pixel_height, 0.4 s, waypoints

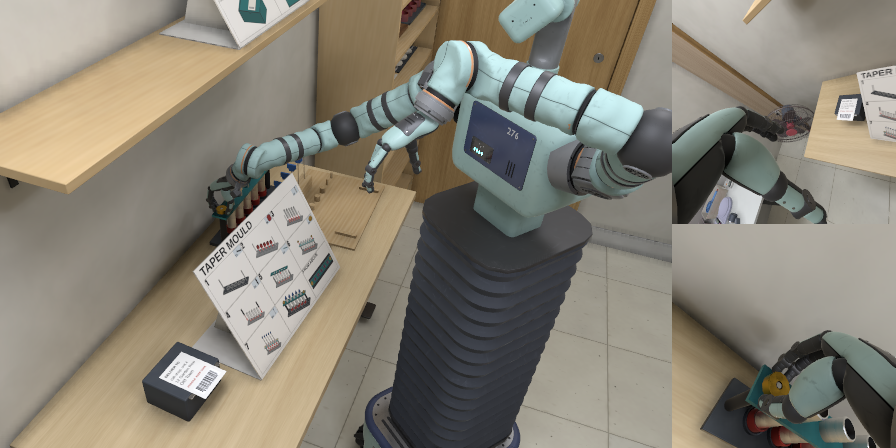R -265 938 1263, 0 100 1, -90 0 44, 26, tips 15 20 104, 21 57 105, 4 59 105. L 119 515 802, 0 100 0, 86 0 51, 81, tips 13 10 103, 18 -89 104, 3 -90 105. Base. Camera 1067, 3 61 79, 100 -5 0

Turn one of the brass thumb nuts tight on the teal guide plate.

R221208128499395499504t499497500i500502500m500502500 L391176551500500500500 B500500500
